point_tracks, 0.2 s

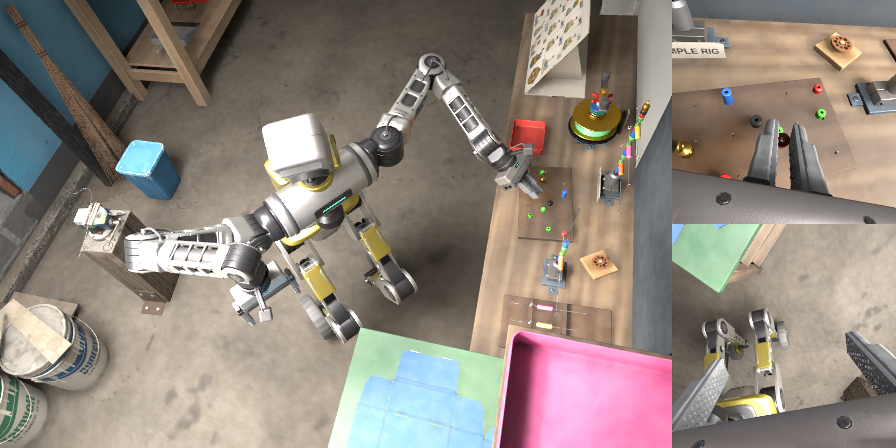R -140 181 1156, 19 52 84, -82 56 -16, 110. L 574 -92 1479, 74 64 20, -56 76 -34, 12. Base. Camera 1388, -19 -51 -84
0: (255.7, 280.9, 1.056)
1: (296.6, 286.8, 1.167)
2: (248.2, 320.3, 1.146)
10: (506.9, 163.3, 1.454)
11: (532.6, 195.1, 1.473)
12: (537.3, 187.0, 1.484)
base: (0.000, 0.000, 0.000)

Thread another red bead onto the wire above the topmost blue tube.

0: (255.8, 281.0, 1.056)
1: (296.6, 286.9, 1.167)
2: (248.3, 320.4, 1.146)
10: (510.6, 167.3, 1.404)
11: (540.9, 197.5, 1.418)
12: (544.6, 189.5, 1.428)
